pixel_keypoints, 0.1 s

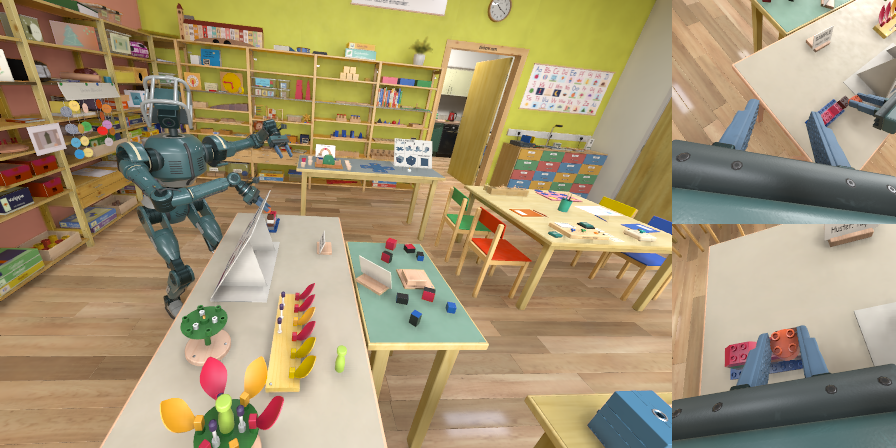R -346 -82 1410, 69 62 37, 8 45 -89, 30. L -283 -388 1580, 48 87 -16, -70 26 -67, 56. Base. Camera 695, 9 -90 -44

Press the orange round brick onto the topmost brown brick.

R414453502432475492432477511 L440370500 B500500500
